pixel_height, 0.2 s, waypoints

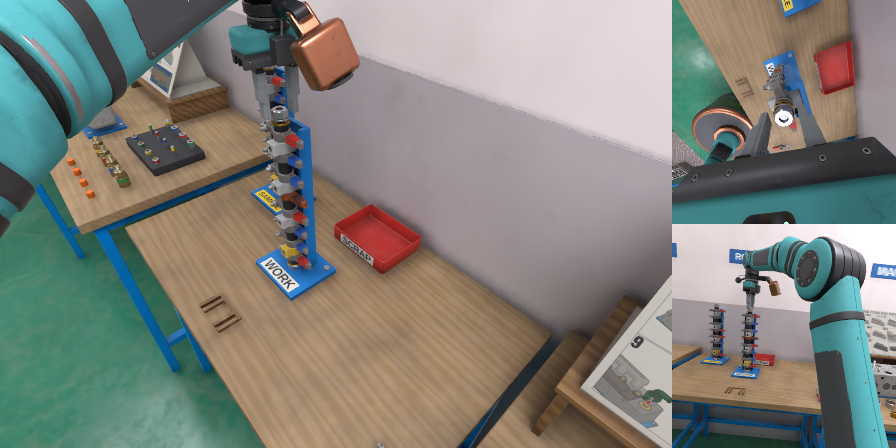R -92 253 582, 0 100 0, 84 0 55, 38. Base. Camera 633, 0 65 76, 100 0 0

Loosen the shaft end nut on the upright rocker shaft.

R278106380499506500500
